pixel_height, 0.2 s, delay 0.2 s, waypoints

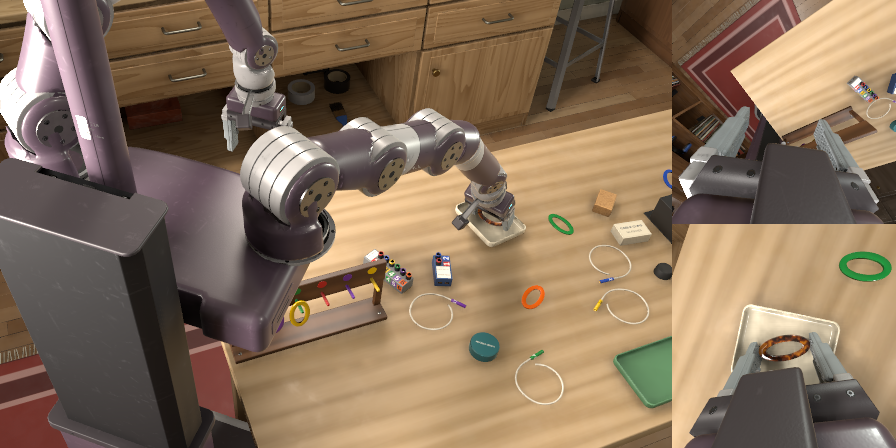R 396 1152 1134, 28 89 36, 79 0 -61, 69. L -109 897 1041, 0 100 0, 94 0 -33, 94. Base. Camera 1173, 3 72 69, 100 -4 0

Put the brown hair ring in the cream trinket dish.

R491215020500501501509 L258148276500500500500 B501500501
